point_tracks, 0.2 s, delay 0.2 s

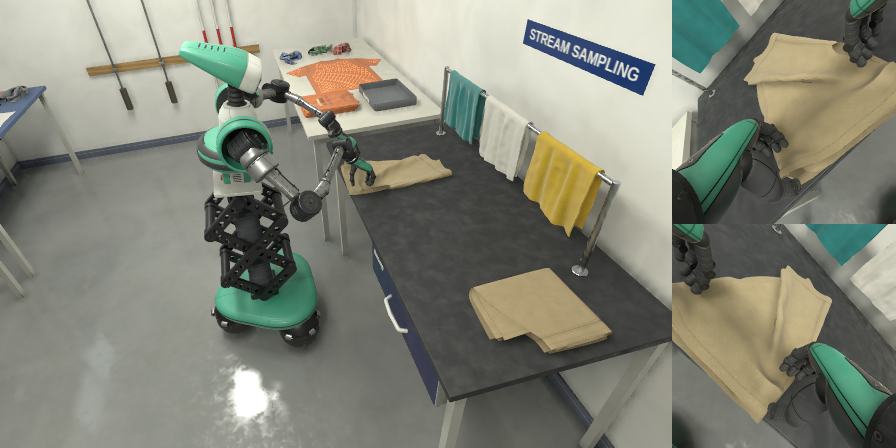R 106 -182 1802, -5 82 58, 93 -18 33, 50, tips 15 14 124, 21 79 126, 4 79 125, -12 80 121, -27 82 110. L 53 -308 1967, -6 79 62, -100 -2 -7, 50, tips 15 -14 125, 21 -79 125, 4 -79 125, -12 -80 121, -27 -82 109. Base. Camera 1830, -7 -78 -62
0: (361.7, 156.3, 1.732)
1: (351.9, 182.4, 1.790)
2: (366.5, 180.2, 1.813)
3: (0.015, 0.014, 0.124)
4: (0.021, 0.079, 0.126)
5: (0.004, 0.079, 0.125)
6: (-0.012, 0.080, 0.121)
7: (-0.027, 0.082, 0.110)
10: (348.1, 135.4, 1.893)
11: (338.8, 158.2, 1.965)
12: (353.4, 158.7, 1.970)
13: (0.015, -0.014, 0.125)
14: (0.021, -0.079, 0.125)
15: (0.004, -0.079, 0.125)
16: (-0.012, -0.080, 0.121)
17: (-0.027, -0.082, 0.109)
base: (0.000, 0.000, 0.000)

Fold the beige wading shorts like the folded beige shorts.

0: (368.0, 155.5, 1.740)
1: (357.9, 181.5, 1.797)
2: (372.2, 179.4, 1.821)
6: (-0.013, 0.079, 0.122)
7: (-0.028, 0.082, 0.110)
10: (354.7, 135.1, 1.894)
11: (344.9, 157.9, 1.965)
12: (359.5, 158.5, 1.971)
13: (0.015, -0.013, 0.125)
17: (-0.027, -0.081, 0.110)
